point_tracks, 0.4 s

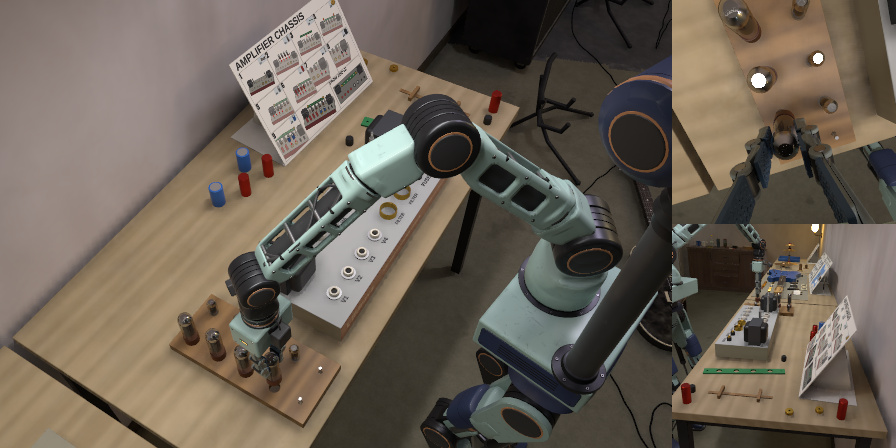R -125 257 1185, 0 61 79, 58 -65 50, 28. Base. Camera 2040, 0 -62 -79
0: (262.7, 329.2, 1.090)
1: (260.5, 369.4, 1.173)
2: (276.5, 350.3, 1.197)
base: (0.000, 0.000, 0.000)

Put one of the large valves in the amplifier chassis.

0: (269.5, 276.9, 1.065)
1: (267.5, 319.4, 1.151)
2: (282.7, 305.6, 1.168)
